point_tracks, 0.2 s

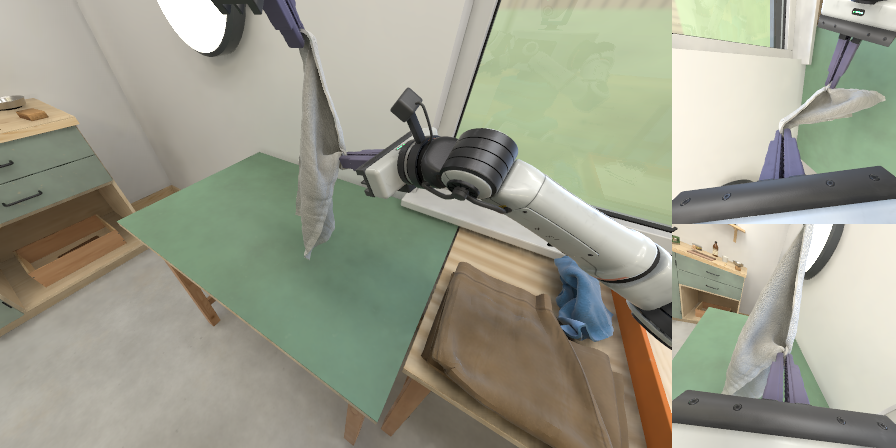R 26 -128 484, -51 -24 83, 75 -59 30, 4. L -61 -281 358, 21 -4 98, -16 98 7, 3. Base. Head 0 41. Camera 531, 0 -75 -66
0: (389.6, 160.6, 0.385)
1: (343.3, 162.2, 0.480)
2: (352.2, 156.0, 0.488)
10: (248.6, -54.9, 0.241)
11: (292.6, 41.2, 0.359)
12: (294.9, 25.1, 0.357)
base: (0.000, 0.000, 0.000)
head: (0.001, 0.720)

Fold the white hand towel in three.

0: (389.8, 161.0, 0.386)
1: (344.7, 162.5, 0.483)
2: (352.0, 157.4, 0.489)
10: (247.8, -56.5, 0.240)
11: (292.5, 39.3, 0.358)
12: (294.5, 25.1, 0.356)
